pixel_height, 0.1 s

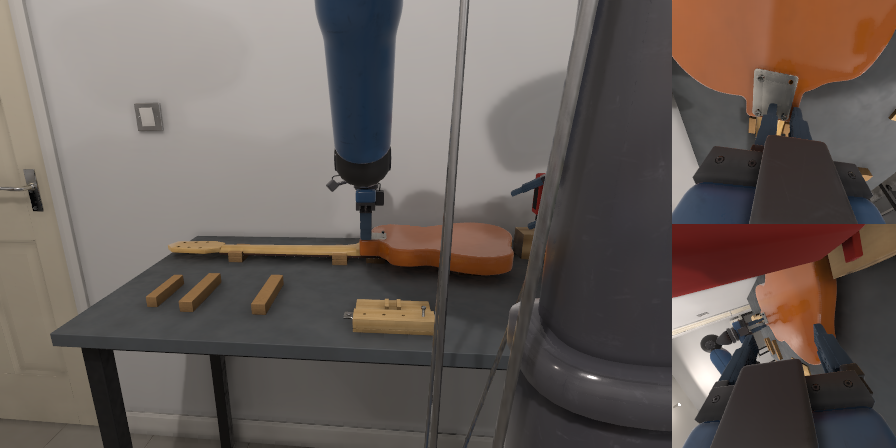R 461 238 945, -78 50 37, 45 87 -22, 81. L 73 308 996, 0 100 0, -10 0 -99, 21. Base. Camera 391, -1 27 96, 100 2 0

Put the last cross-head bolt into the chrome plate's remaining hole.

R524207154 L365231087 B500500500
